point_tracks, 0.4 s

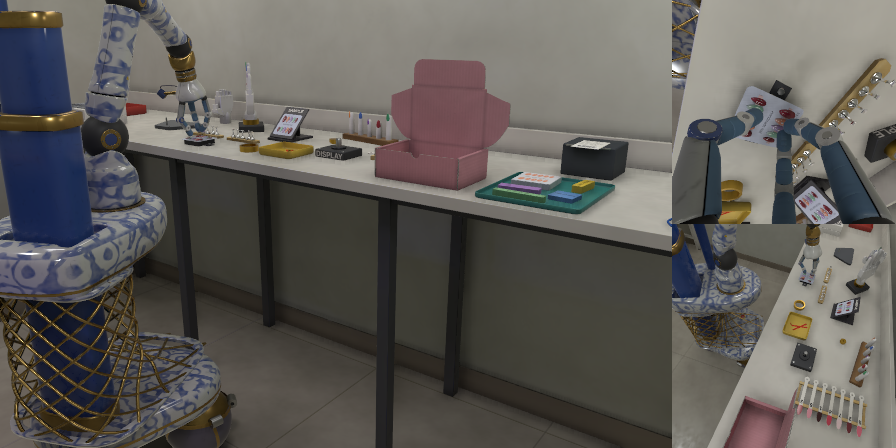R -420 -295 1956, 13 88 45, 60 -43 67, 19, tips 0 -36 147, 7 4 147, -7 4 147. Base. Camera 1153, -1 -95 -30
0: (188.5, 88.2, 1.902)
1: (193.0, 128.7, 1.942)
2: (202.5, 124.4, 1.969)
3: (0.000, -0.036, 0.147)
4: (0.007, 0.004, 0.147)
5: (-0.007, 0.004, 0.147)
base: (0.000, 0.000, 0.000)

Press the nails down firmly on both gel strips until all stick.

0: (194.4, 89.4, 1.887)
1: (198.9, 130.1, 1.928)
2: (208.2, 126.0, 1.953)
